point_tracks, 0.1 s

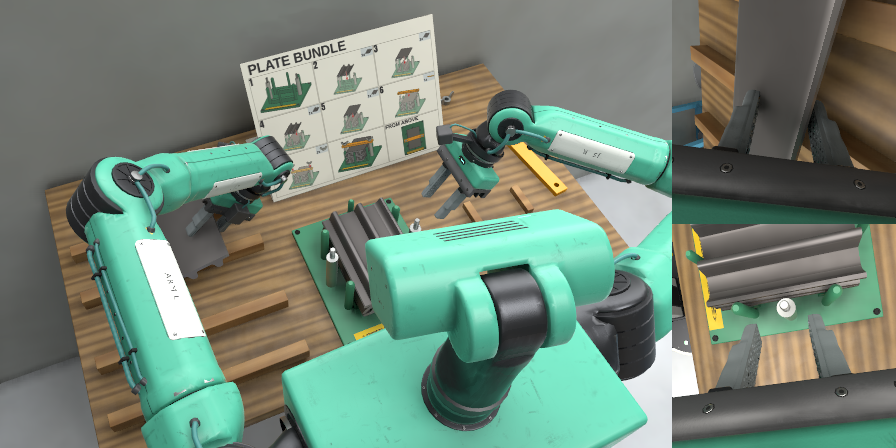R 182 -40 1142, -48 64 60, -39 -77 51, 41. L -262 14 1230, -67 62 42, 63 16 76, 41. Base. Camera 1100, 3 -56 -83
0: (475.3, 154.6, 1.069)
1: (442.8, 213.7, 1.126)
2: (427.1, 188.5, 1.157)
10: (238.2, 190.9, 1.180)
11: (213.6, 232.5, 1.254)
12: (189.0, 227.6, 1.207)
base: (0.000, 0.000, 0.000)

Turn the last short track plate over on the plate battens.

0: (475.2, 154.7, 1.068)
1: (442.6, 213.8, 1.125)
2: (426.9, 188.6, 1.156)
10: (243.0, 196.6, 1.200)
11: (207.6, 235.4, 1.251)
12: (199.9, 233.5, 1.235)
base: (0.000, 0.000, 0.001)
